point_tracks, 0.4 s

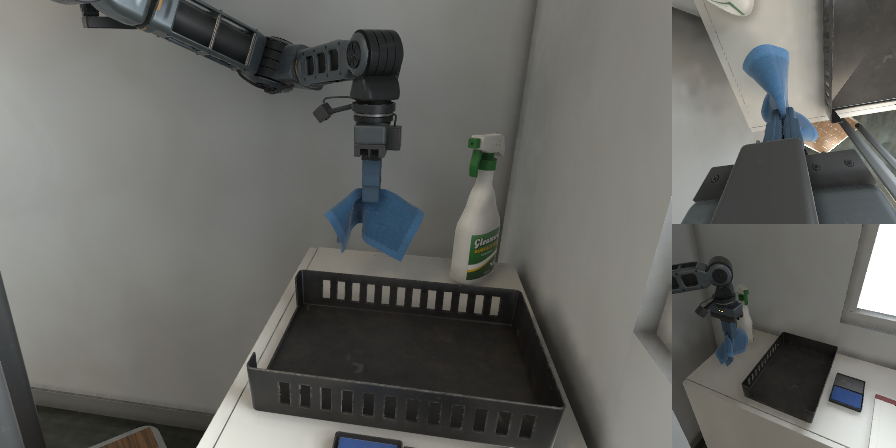R 60 -52 808, 0 93 36, -18 35 -92, 7. Camera 410, 2 -93 -36
0: (372.2, 121.3, 0.766)
1: (371.2, 190.2, 0.821)
2: (369.5, 194.9, 0.796)

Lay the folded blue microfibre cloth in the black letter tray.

0: (373.5, 109.4, 0.676)
1: (371.6, 188.0, 0.730)
2: (369.8, 192.8, 0.706)
